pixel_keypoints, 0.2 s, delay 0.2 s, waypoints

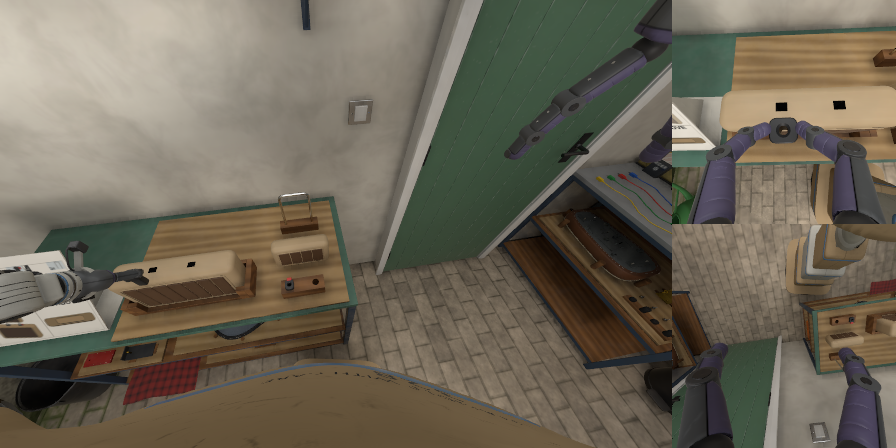R 275 -82 244, 0 62 79, -100 -3 2, 126, tips 0 -74 146, 0 74 147. L -536 129 580, -10 6 99, 98 -14 11, 27, tips 0 21 145, 0 -22 145. Base. Head 2 52. Camera 1588, 0 -61 -79

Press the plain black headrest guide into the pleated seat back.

R884153498817388499681384499 L256562557306553544293555547t500473487i500540479 B500499499 E499499
